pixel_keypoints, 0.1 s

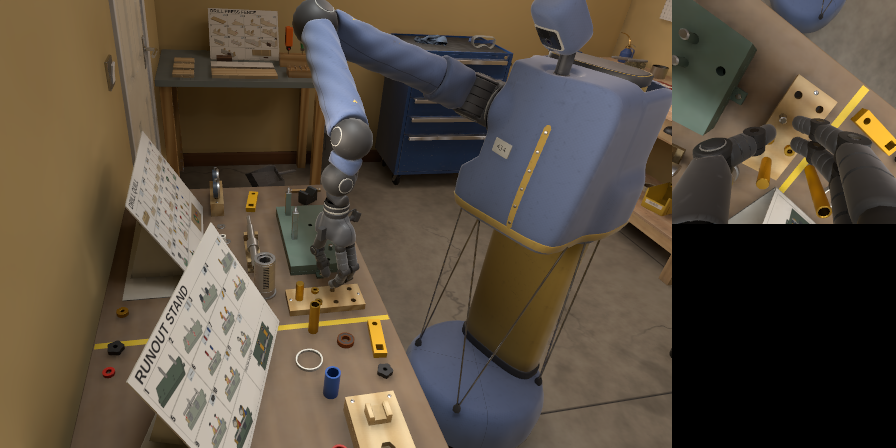R -11 126 1244, -6 86 51, 68 41 -60, 19, tips 0 -22 177, 15 20 178, -15 20 178. Base. Camera 845, 8 -84 -53

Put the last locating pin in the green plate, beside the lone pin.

R497517504489570506500584502t500500500i500500500m500500500 B500500500
